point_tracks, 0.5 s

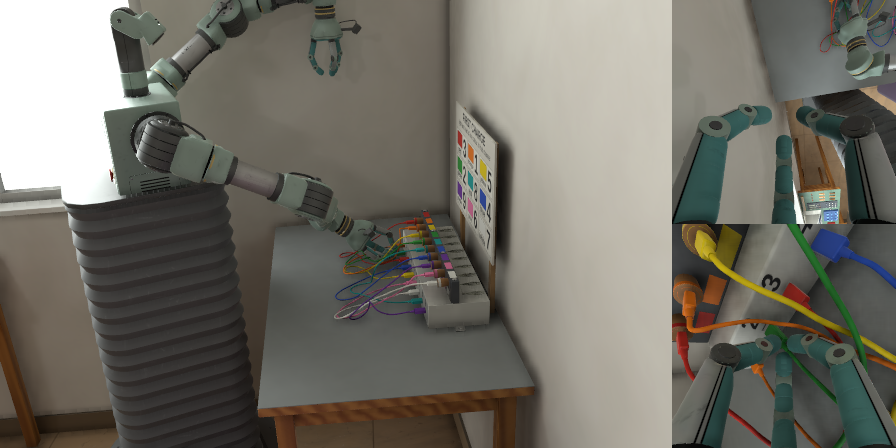R 163 83 1992, 85 47 26, -53 79 30, 9, tips 0 -12 147, 11 6 147, -12 7 147. L -21 -456 2028, 7 92 39, 37 34 -86, 30, tips 0 23 147, 20 -11 147, -20 -11 147. Camera 902, -7 -92 -39
0: (356.5, 232.5, 1.961)
1: (393.9, 247.7, 1.987)
2: (388.3, 255.5, 1.996)
3: (0.000, -0.012, 0.147)
4: (0.011, 0.006, 0.147)
5: (-0.012, 0.007, 0.147)
10: (325.1, 27.3, 1.981)
11: (331.0, 70.2, 2.007)
12: (325.0, 67.8, 2.049)
13: (0.000, 0.023, 0.147)
14: (0.020, -0.011, 0.147)
15: (-0.020, -0.011, 0.147)

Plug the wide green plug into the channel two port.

0: (361.6, 228.4, 1.960)
1: (396.6, 247.6, 1.988)
2: (392.4, 252.7, 1.994)
3: (0.000, -0.004, 0.143)
4: (0.001, 0.000, 0.141)
5: (-0.003, 0.001, 0.142)
10: (324.9, 27.4, 1.981)
11: (331.0, 70.3, 2.006)
12: (324.8, 67.8, 2.050)
14: (0.020, -0.012, 0.147)
15: (-0.020, -0.012, 0.147)
